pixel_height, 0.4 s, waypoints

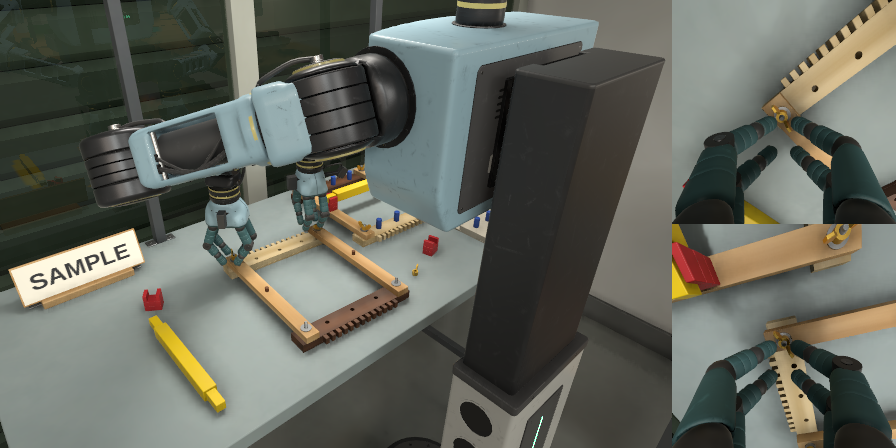R -56 581 1011, -1 100 0, 42 0 -91, 13, tips 19 -15 131, 19 15 131, -19 16 131, -19 -15 131. L -214 580 866, 0 100 1, 100 0 -5, 14, tips 18 15 131, 19 -15 131, -19 -15 131, -19 15 131. Base. Camera 641, 0 50 86, 100 -1 0

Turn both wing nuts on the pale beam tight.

R316219069501374500501t500500500i500500500m500500500r500500500 L240247070499374499501t500501500i500500501m500500500r500500500 B500500500
